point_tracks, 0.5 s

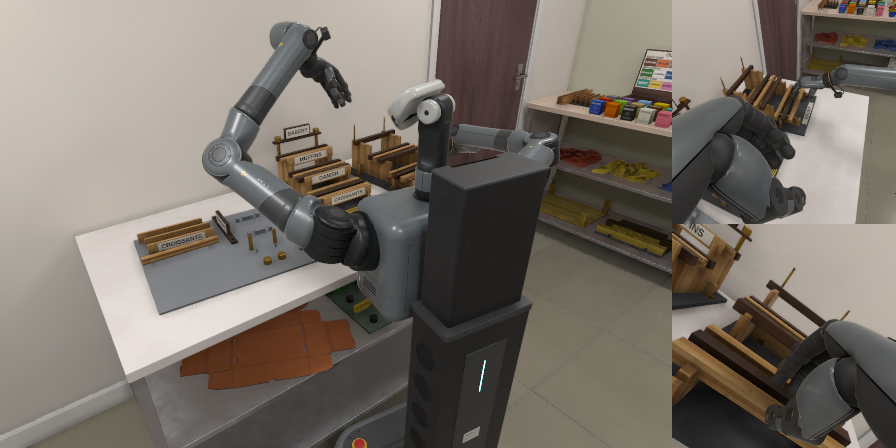R 346 -230 1722, -30 68 67, -62 -67 40, 18, tips 17 30 123, 25 64 125, 6 65 125, -14 64 121. L 19 -341 1203, 50 84 21, -26 38 -89, 29, tips 17 -24 123, 26 -70 125, 6 -70 124, -15 -70 121. Base. Camera 728, -3 -88 -48
0: (437.1, 139.7, 1.641)
1: (426.6, 167.3, 1.714)
2: (419.9, 161.4, 1.730)
3: (0.017, 0.030, 0.123)
4: (0.025, 0.064, 0.125)
5: (0.006, 0.065, 0.125)
6: (-0.014, 0.064, 0.121)
10: (319.6, 58.8, 1.178)
11: (339.8, 100.0, 1.181)
12: (344.1, 97.7, 1.225)
13: (0.017, -0.024, 0.123)
14: (0.026, -0.070, 0.125)
15: (0.006, -0.070, 0.124)
16: (-0.015, -0.070, 0.121)
base: (0.000, 0.000, 0.000)

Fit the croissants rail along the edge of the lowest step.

0: (434.8, 138.3, 1.598)
1: (424.6, 166.2, 1.675)
2: (418.5, 159.7, 1.693)
3: (0.017, 0.031, 0.123)
4: (0.025, 0.065, 0.125)
5: (0.006, 0.064, 0.125)
6: (-0.014, 0.065, 0.121)
10: (319.5, 58.8, 1.178)
11: (339.7, 100.0, 1.181)
12: (344.1, 97.7, 1.225)
14: (0.025, -0.069, 0.125)
16: (-0.014, -0.071, 0.121)
